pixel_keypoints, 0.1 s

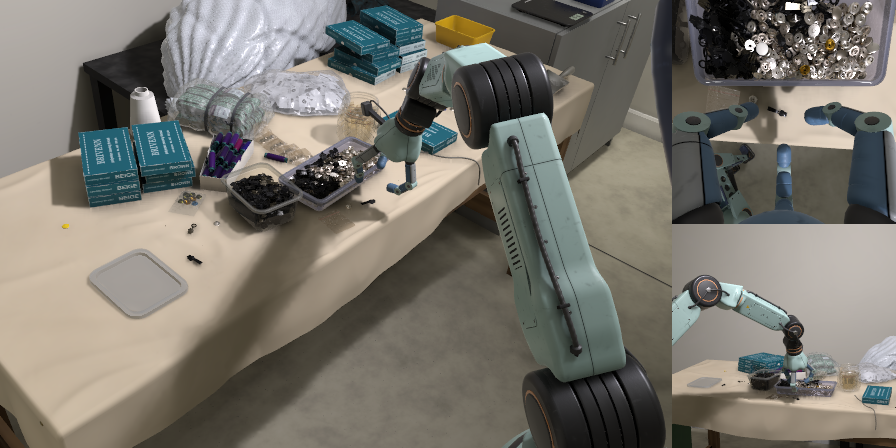R 83 -92 1318, -33 59 74, 89 -5 44, 55, tips 0 -40 142, 29 16 136, -29 16 136. Camera 796, 7 -79 -62

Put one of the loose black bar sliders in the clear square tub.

R566369498532434501556433494t500511490i492495497m508495497
